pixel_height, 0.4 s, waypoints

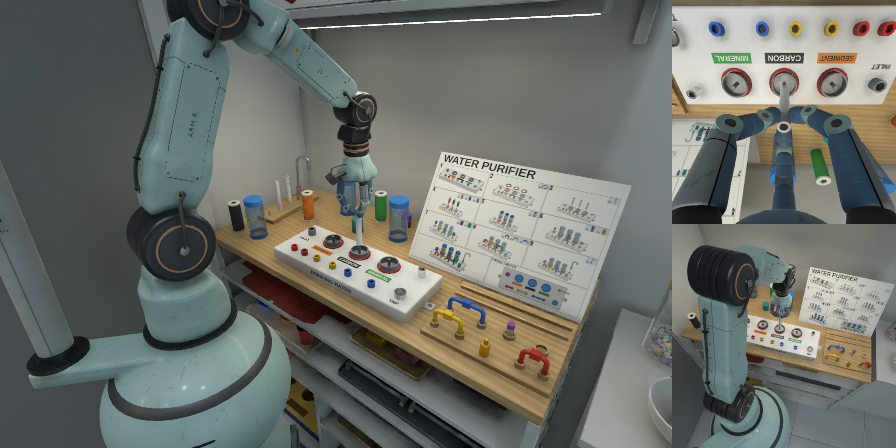R 33 422 839, 0 100 0, -32 0 95, 10, tips 0 -12 146, 11 7 146, -11 7 146. Base. Camera 591, -3 48 88, 100 5 0

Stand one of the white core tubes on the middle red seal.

R358213158500500500490t500508496i492495496m508494496 B500500500
